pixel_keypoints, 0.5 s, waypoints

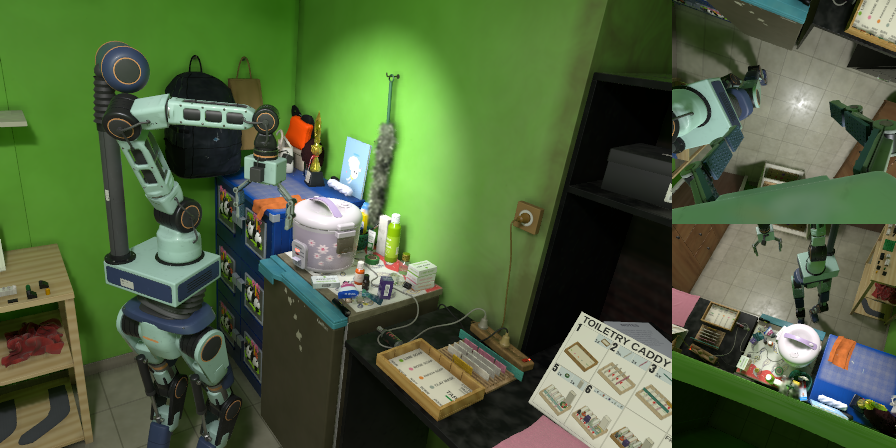R -196 -4 1362, -8 92 38, 91 22 -34, 138. Base. Camera 920, 8 -92 -38

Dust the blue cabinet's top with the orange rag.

R429434501403487501453506500 B566564397
